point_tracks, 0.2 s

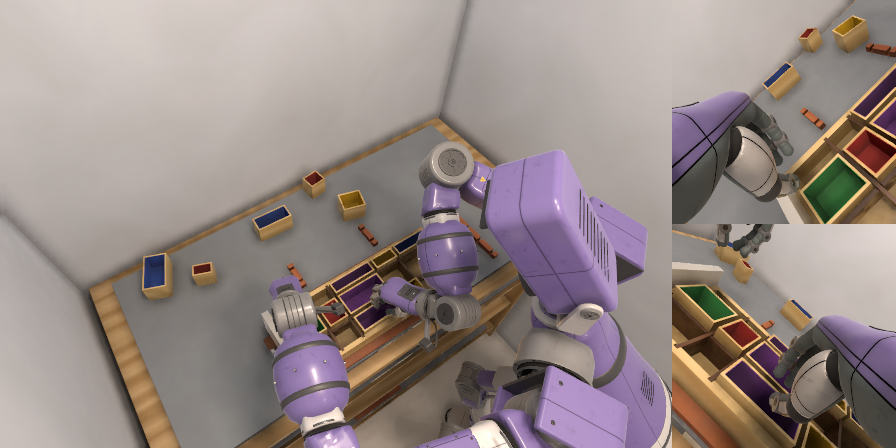R 118 198 1061, -16 44 89, -74 -64 18, 15, tips 15 35 123, 24 67 125, 6 63 124, -10 40 65. L -91 188 997, 0 59 81, 32 77 -56, 20, tips 14 -29 124, 21 -66 126, 4 -62 126, -10 -40 66. Base. Camera 1104, 0 -58 -81
0: (399.5, 291.6, 0.955)
1: (390.5, 312.0, 1.058)
2: (379.1, 301.9, 1.064)
3: (0.015, 0.035, 0.123)
4: (0.024, 0.067, 0.125)
5: (0.006, 0.063, 0.124)
6: (-0.010, 0.040, 0.065)
10: (289.3, 281.7, 0.900)
11: (296.4, 315.6, 0.986)
12: (291.5, 300.0, 1.009)
13: (0.014, -0.029, 0.124)
14: (0.021, -0.066, 0.126)
15: (0.004, -0.062, 0.126)
16: (-0.010, -0.040, 0.066)
base: (0.000, 0.000, 0.000)

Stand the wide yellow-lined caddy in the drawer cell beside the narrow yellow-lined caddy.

0: (396.5, 265.4, 0.965)
1: (387.4, 288.6, 1.067)
2: (377.2, 282.8, 1.070)
3: (0.016, 0.041, 0.121)
4: (0.023, 0.061, 0.124)
5: (0.006, 0.060, 0.124)
6: (-0.010, 0.040, 0.064)
10: (289.4, 281.3, 0.900)
11: (296.4, 315.1, 0.986)
12: (291.6, 299.7, 1.008)
